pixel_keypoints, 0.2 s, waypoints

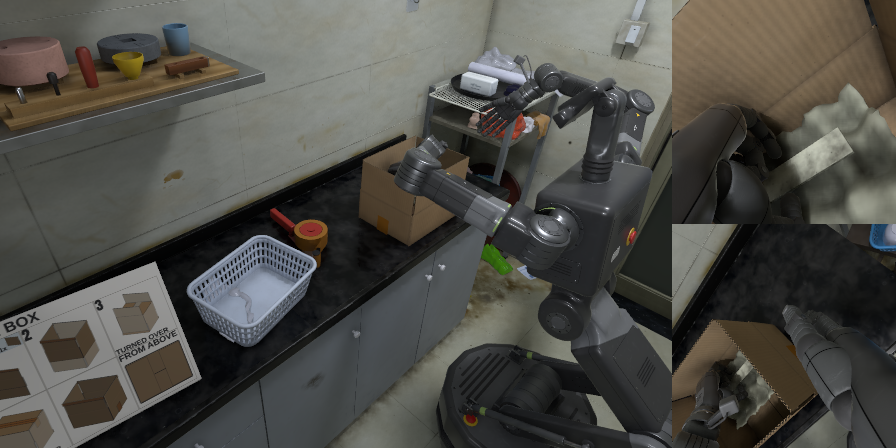R 486 -343 1472, -83 54 -10, -1 16 99, 30, tips 55 104 74, 27 144 97, 4 154 102, -18 145 97, -40 123 85. L 229 -128 1582, -3 80 59, 69 44 -57, 21, tips 16 -21 107, 17 -72 108, 6 -43 71, -10 -39 62, -21 -40 57. Base. Camera 934, 2 -80 -60

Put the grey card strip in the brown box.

R674315500647340503643347497i500499501m500499501r500499501l500501499 L568395494567443496561437492t500500500i500500500m500500503r500500503l500500501 B500500500
